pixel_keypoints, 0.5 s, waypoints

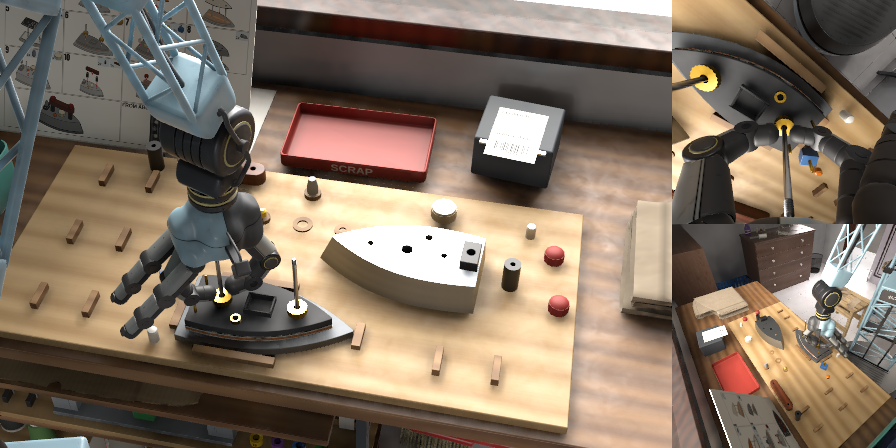R -151 92 1368, -2 71 71, -93 25 -28, 11, tips 0 -18 156, 30 127 154, 0 17 159, -30 126 155. Base. Camera 1088, -2 -71 -71

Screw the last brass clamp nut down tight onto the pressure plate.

R379518502395620494376597514t500496505i500501499m500501502r500499501 B500500500
